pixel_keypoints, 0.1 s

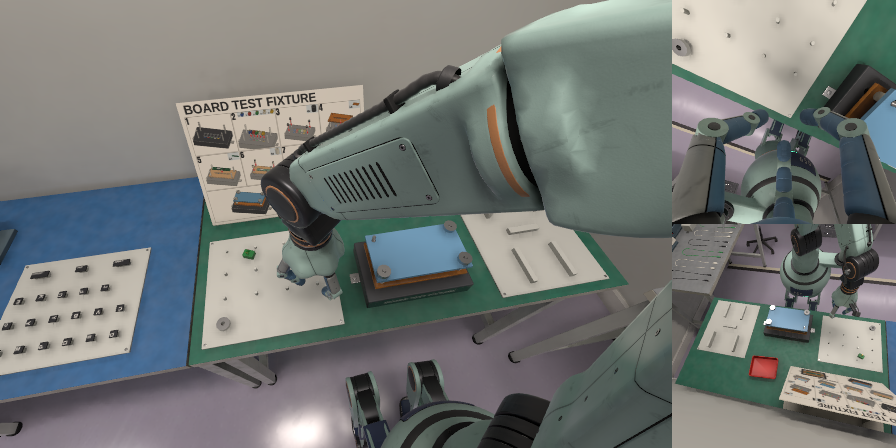R -35 99 533, 0 57 82, 99 -11 8, 42, tips 0 -29 146, 25 15 147, -25 14 146. Base. Head -10 56. Camera 643, 0 -56 -83

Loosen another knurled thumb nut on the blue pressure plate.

R517516519499561528528572503t500500501i500500500m500500500 B500500500
